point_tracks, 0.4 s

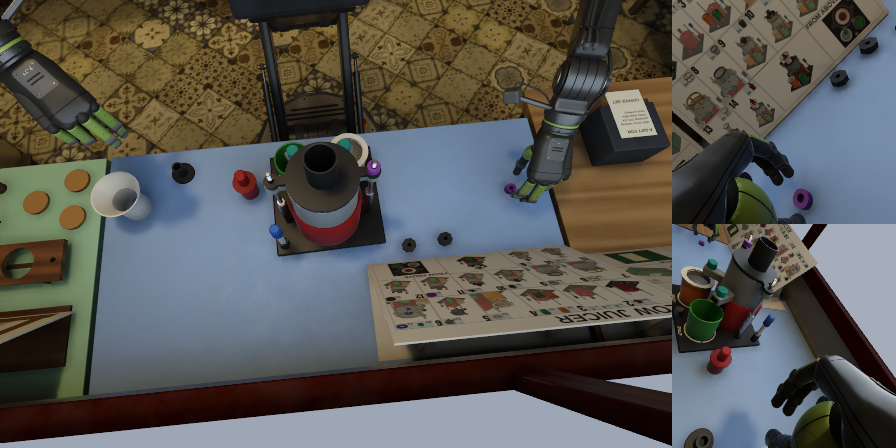R -373 -156 577, 3 29 96, 74 64 -22, 21, tips 15 29 124, 24 65 125, 6 65 125, -10 40 66, -21 39 59. L 391 -90 753, 2 29 96, 9 -95 28, 37, tips 15 -21 124, 24 -73 125, 6 -73 126, -10 -40 66, -21 -39 60. Base. Camera 1513, -2 -29 -96
0: (49.5, 77.7, 0.463)
1: (100.8, 120.9, 0.582)
2: (115.5, 135.3, 0.573)
3: (0.015, 0.029, 0.124)
4: (0.024, 0.065, 0.125)
5: (0.006, 0.065, 0.125)
6: (-0.010, 0.040, 0.066)
7: (-0.021, 0.039, 0.059)
10: (549.2, 154.6, 0.638)
11: (517.0, 169.0, 0.761)
12: (518.4, 193.5, 0.744)
13: (0.015, -0.021, 0.124)
14: (0.024, -0.073, 0.125)
15: (0.006, -0.073, 0.126)
16: (-0.010, -0.040, 0.066)
17: (-0.021, -0.039, 0.060)
base: (0.000, 0.000, 0.000)

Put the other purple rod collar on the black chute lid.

0: (49.3, 77.8, 0.463)
1: (100.7, 120.9, 0.582)
2: (115.6, 135.4, 0.573)
4: (0.024, 0.065, 0.126)
5: (0.006, 0.064, 0.126)
10: (540.7, 161.1, 0.660)
11: (510.7, 177.6, 0.781)
12: (511.5, 194.6, 0.769)
13: (0.015, -0.029, 0.124)
14: (0.024, -0.064, 0.125)
15: (0.006, -0.062, 0.126)
16: (-0.010, -0.040, 0.065)
